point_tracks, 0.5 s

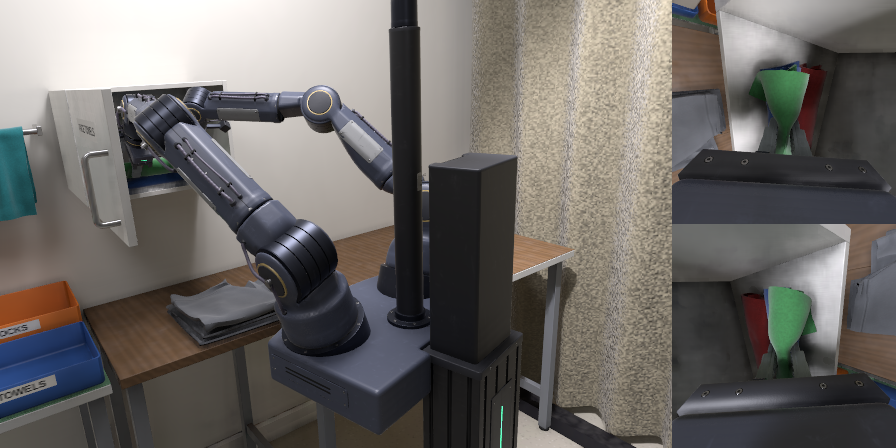R -420 -171 1432, -36 54 76, 44 82 -37, 18. L -531 -144 1359, -35 54 77, -44 -82 37, 17. Base. Camera 665, -6 -96 -28
0: (190.1, 132.4, 1.340)
1: (181.8, 156.1, 1.439)
2: (186.3, 166.6, 1.425)
10: (136.5, 138.3, 1.267)
11: (131.8, 163.1, 1.366)
12: (135.8, 173.9, 1.352)
base: (0.000, 0.000, 0.000)

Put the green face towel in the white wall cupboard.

0: (191.0, 134.2, 1.338)
1: (184.2, 162.0, 1.433)
2: (188.7, 171.2, 1.417)
10: (137.3, 140.2, 1.265)
11: (133.7, 169.1, 1.359)
12: (137.7, 178.6, 1.343)
